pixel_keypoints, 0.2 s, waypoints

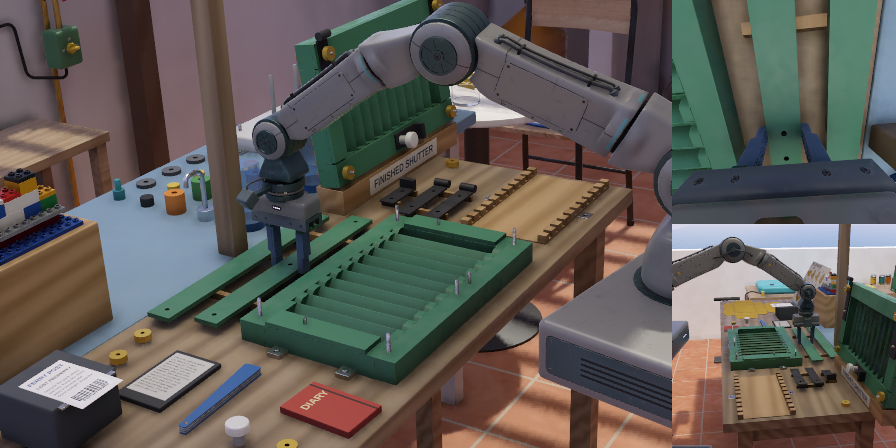R -76 63 1872, 6 92 40, -82 -18 54, 44. Base. Camera 1608, -6 -91 -40

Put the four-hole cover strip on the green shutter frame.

R448451499466556500440547498 B500500500
